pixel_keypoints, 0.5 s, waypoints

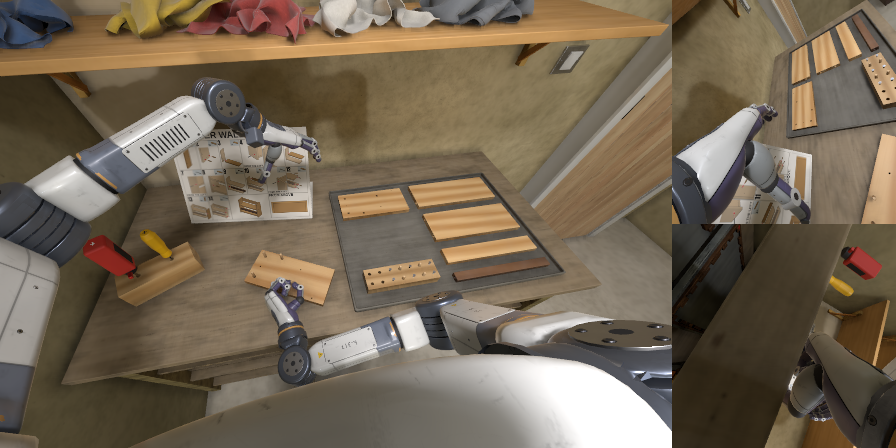R -121 154 666, 30 -64 71, -95 -30 13, 0, tips 17 35 106, 19 53 108, 7 44 67, -10 41 60, -21 40 54. L -113 -134 606, 0 61 79, -83 44 -34, 96, tips 15 31 112, 21 -123 112, 4 -124 113, -13 -125 109, -29 -121 88. Base. Head -14 52. Camera 664, 0 -61 -79

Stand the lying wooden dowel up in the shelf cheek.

R435641508460585506451579508t500502499i500497498m500500500r500500499l500500500 L447354500t500500500m500499499l500500500 B500500500 E501500
